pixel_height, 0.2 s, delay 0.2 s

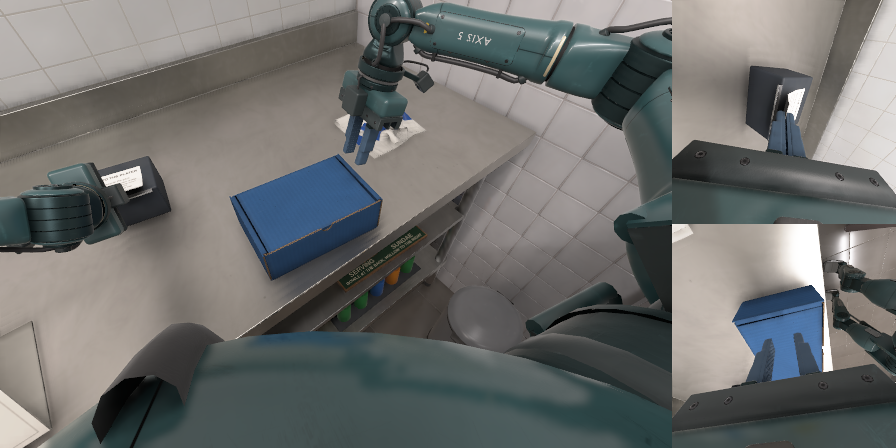R 35 357 453, -22 97 -14, 53 0 -85, 28. L -402 402 386, -37 59 72, -27 -81 52, 0. Base. Head -24 51. Camera 507, 0 78 63, 100 0 0

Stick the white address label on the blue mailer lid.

R355151151 L087172166500500500503
